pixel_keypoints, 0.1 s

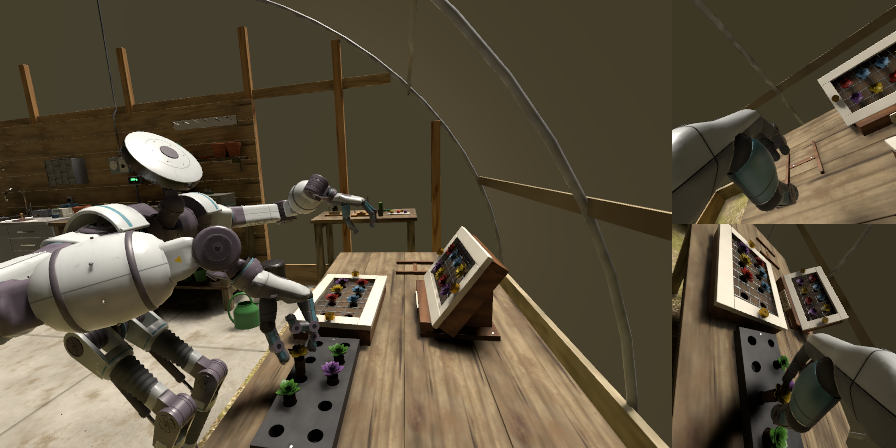R -77 246 627, 24 96 -12, 84 -15 52, 23, tips 21 28 153, 22 89 154, 9 54 86. L 112 10 1288, 40 91 15, -92 38 11, 50, tips 21 -23 154, 33 -93 154, 9 -93 154. Base. Camera 445, -6 -98 -18

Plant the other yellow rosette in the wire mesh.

R447561501455651507467645494t500503499i500498500m500500501 L515462500517508501535496500t500500500i500500500m500499500
